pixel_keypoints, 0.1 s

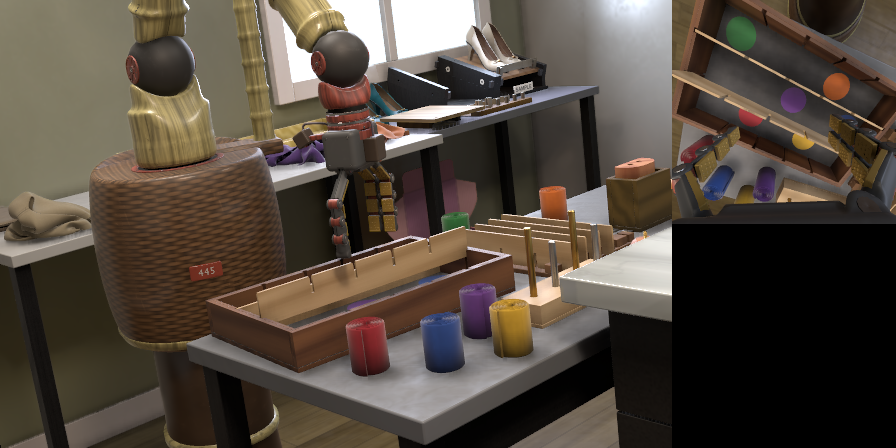R 44 30 1545, 14 96 23, 43 -26 86, 132. Camera 498, -14 -96 -23

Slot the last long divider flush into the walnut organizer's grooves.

R516413500498552504554509496
